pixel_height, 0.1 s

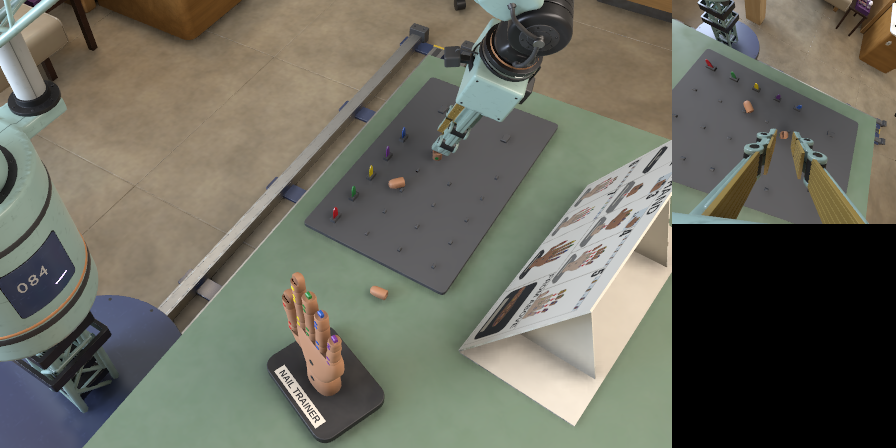R 158 885 911, -27 92 28, 33 -19 93, 30. Base. Camera 968, -4 78 63, 100 5 0

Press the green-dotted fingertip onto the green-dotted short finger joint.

R447134083 B500500500
